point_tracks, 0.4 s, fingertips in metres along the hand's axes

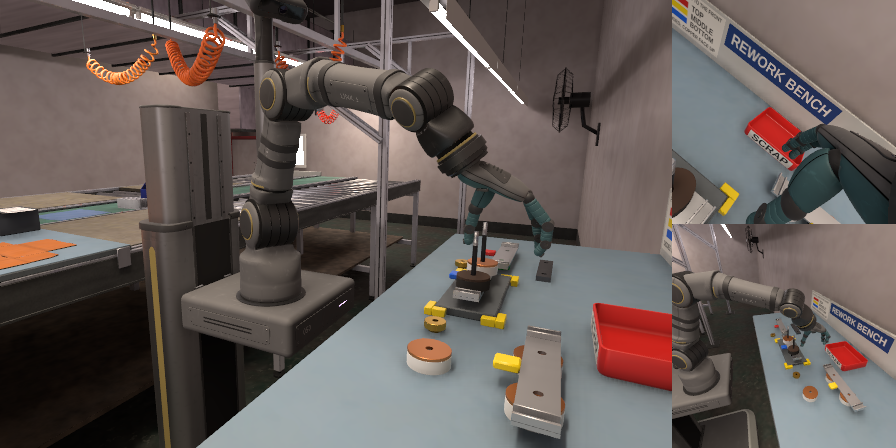R 224 23 558, 9 93 35, 89 9 -46, 77, tips 13 -5 104, 18 84 105, 3 84 106. Base. Camera 258, 0 -98 -19
0: (507.4, 151.2, 0.516)
1: (465.0, 236.3, 0.580)
2: (542.2, 244.1, 0.536)
3 thumb: (0.013, -0.005, 0.104)
4 index: (0.018, 0.084, 0.105)
5 middle: (0.003, 0.084, 0.106)
base: (0.000, 0.000, 0.000)

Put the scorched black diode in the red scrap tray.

0: (481.1, 138.9, 0.591)
1: (448.3, 212.3, 0.665)
2: (513.8, 217.3, 0.621)
3 thumb: (0.013, -0.006, 0.104)
5 middle: (0.003, 0.085, 0.105)
